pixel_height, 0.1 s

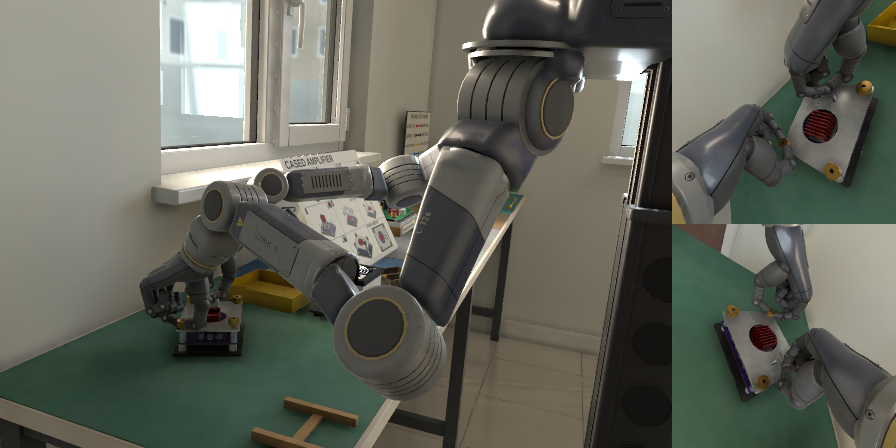R -200 349 910, -7 99 -9, -69 -11 -71, 0, tips 16 42 103, 20 51 105, 7 45 63, -10 43 56, -22 42 51. L -217 345 796, -1 100 -1, 86 0 -51, 2, tips 21 -34 106, 18 -57 108, 7 -45 62, -10 -43 56, -22 -42 51. Base. Camera 386, 1 21 98, 100 -5 0

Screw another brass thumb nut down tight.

R208314022502500498500t502504500i501494499m500499500r500500500l500500501 L179330040500501500498t500498499i500502499m500501501r500500500l500500500 B500500500
